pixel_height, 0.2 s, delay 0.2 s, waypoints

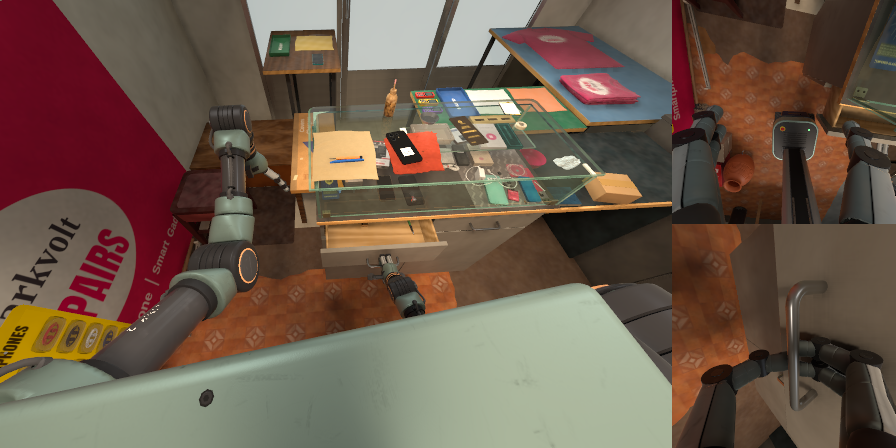R 188 857 326, -4 78 62, -5 -63 78, 0, tips 0 -1 124, 12 11 128, -12 12 128. L -231 541 451, 0 100 0, 98 0 19, 126, tips 0 75 145, 12 -74 147, -12 -74 147. Base. Camera 877, 0 85 52, 100 0 0

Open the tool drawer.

R387288020500500501500t500508497i500491496m500490496 L260190337 B500499500
